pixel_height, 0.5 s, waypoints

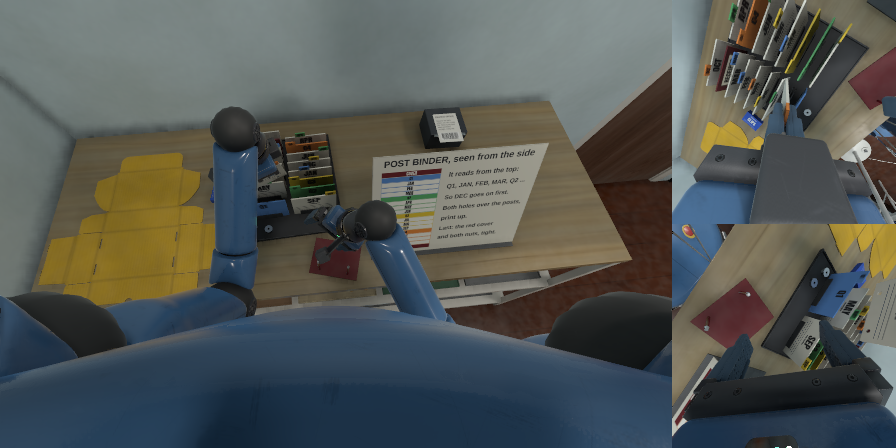R -25 689 286, -43 87 26, -74 -50 46, 94. L -160 617 420, 4 95 30, 43 26 -86, 7. Base. Head 0 66. Camera 845, 0 91 41, 100 0 0

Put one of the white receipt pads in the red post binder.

R317223175539451506500 L287188216476451429494 B500500500
